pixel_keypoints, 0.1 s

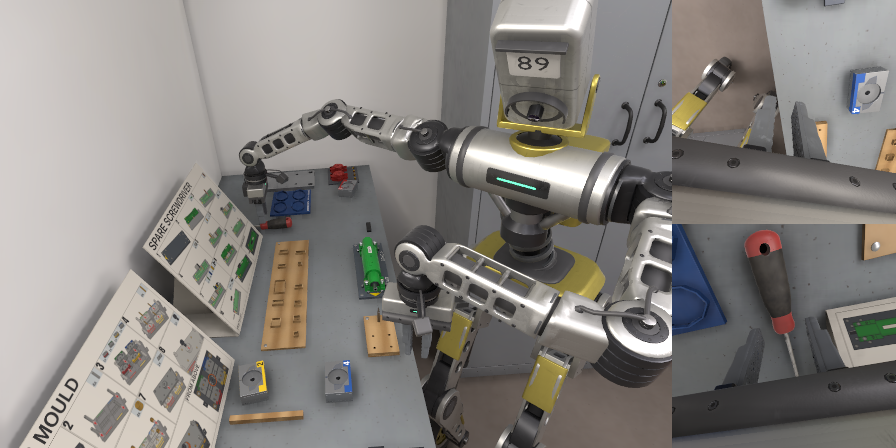R -231 -28 1427, 7 85 53, 3 53 -85, 44. L 142 217 791, 7 85 52, -95 -11 30, 18. Base. Camera 758, -7 -85 -52

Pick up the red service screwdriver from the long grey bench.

R421443508 B500500500
